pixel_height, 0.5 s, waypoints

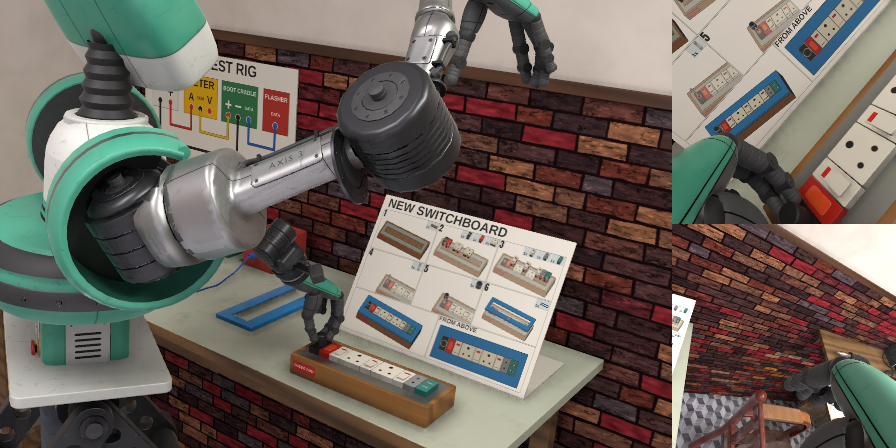R 209 137 1081, 0 100 0, 93 0 38, 96, tips 15 -12 123, 21 106 124, 4 106 125, -13 107 122, -28 104 102. L 13 673 1412, -1 100 1, -79 0 -61, 13, tips 15 -32 124, 24 -61 125, 6 -59 125, -10 -40 61, -20 -39 55. Base. Camera 744, 2 31 95, 100 -6 0

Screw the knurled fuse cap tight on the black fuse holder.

R492075607 L320333072498599500487t501486496i499507498m500506497r500500496l500499497 B500500500
